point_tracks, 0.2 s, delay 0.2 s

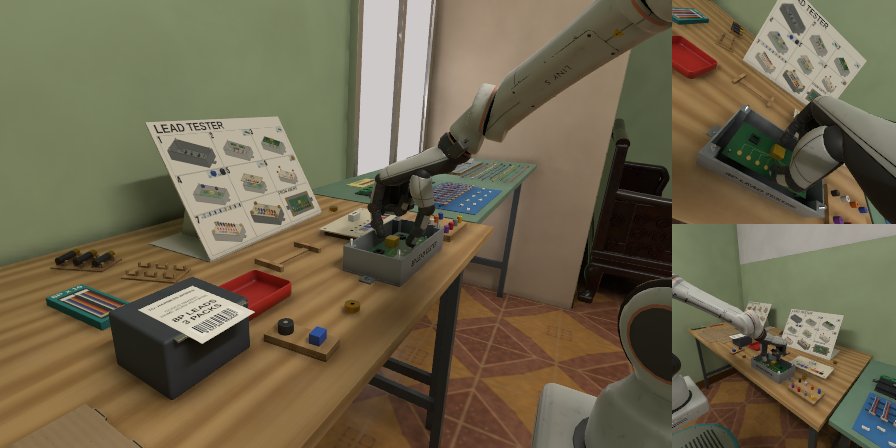R 121 19 803, -10 93 35, -83 -27 49, 29, tips 21 29 176, 22 98 178, 9 62 98, -14 57 92, -30 56 83. Base. Camera 317, 2 -95 -31
0: (402.8, 175.5, 0.761)
1: (404.4, 235.6, 0.791)
2: (383.1, 228.9, 0.815)
3: (0.021, 0.029, 0.176)
4: (0.022, 0.098, 0.178)
5: (0.009, 0.062, 0.098)
6: (-0.014, 0.057, 0.092)
7: (-0.030, 0.056, 0.083)
base: (0.000, 0.000, 0.000)

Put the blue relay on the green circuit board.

0: (395.7, 153.9, 0.723)
1: (395.6, 217.6, 0.753)
2: (378.1, 211.3, 0.779)
3: (0.022, 0.036, 0.177)
4: (0.022, 0.097, 0.178)
5: (0.009, 0.061, 0.102)
6: (-0.014, 0.057, 0.094)
7: (-0.030, 0.056, 0.084)
